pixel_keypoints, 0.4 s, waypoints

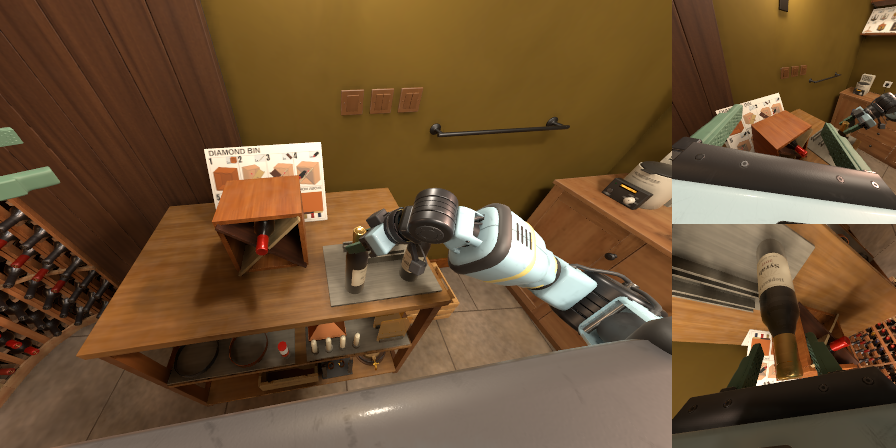R 59 41 544, -49 26 83, -66 51 -55, 60. L -401 -86 286, 56 -48 68, 80 52 -29, 110. Base. Camera 616, 0 -73 -68

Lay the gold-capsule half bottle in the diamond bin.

R552509533528512526509540529 L081451501 B500500500
